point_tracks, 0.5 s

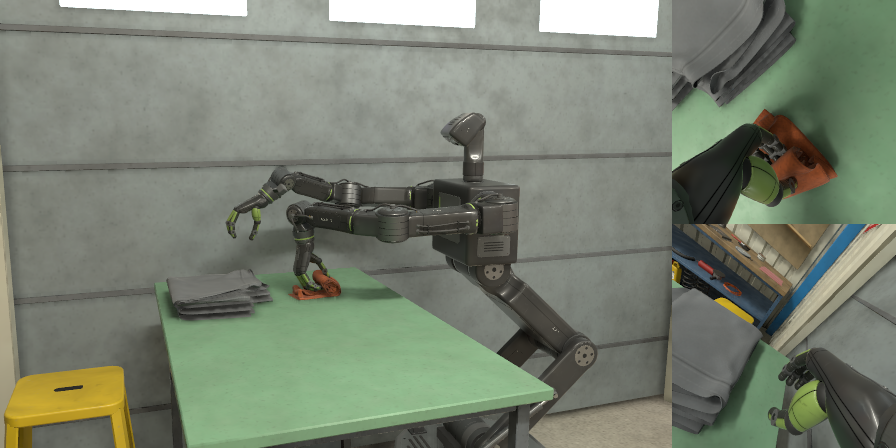R -298 35 2025, -16 98 10, -95 -13 -29, 40, tips 15 19 125, 21 74 126, 4 74 125, -13 75 122, -28 76 109. L -43 171 1910, 69 65 31, 66 -74 8, 23, tips 15 -28 124, 21 -66 126, 4 -67 125, -13 -65 121, -28 -67 110. Base. Camera 1329, 0 -99 -16
0: (247.5, 197.2, 2.014)
1: (251.1, 235.2, 2.034)
2: (232.6, 232.9, 2.017)
3: (0.015, 0.019, 0.125)
4: (0.021, 0.074, 0.126)
5: (0.004, 0.074, 0.125)
6: (-0.013, 0.075, 0.122)
7: (-0.028, 0.076, 0.109)
10: (292.5, 254.2, 1.873)
11: (325.6, 274.1, 1.912)
12: (316.1, 284.8, 1.908)
13: (0.015, -0.028, 0.124)
14: (0.021, -0.066, 0.126)
15: (0.004, -0.067, 0.125)
16: (-0.013, -0.065, 0.121)
17: (-0.028, -0.067, 0.110)
base: (0.000, 0.000, 0.000)

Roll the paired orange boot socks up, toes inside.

0: (247.5, 197.2, 2.014)
1: (251.0, 235.3, 2.034)
2: (232.6, 232.9, 2.017)
4: (0.021, 0.074, 0.125)
10: (293.1, 247.2, 1.872)
11: (319.6, 275.4, 1.909)
12: (308.3, 283.3, 1.902)
13: (0.015, -0.030, 0.123)
14: (0.021, -0.064, 0.125)
15: (0.004, -0.066, 0.125)
16: (-0.013, -0.061, 0.122)
17: (-0.027, -0.063, 0.110)
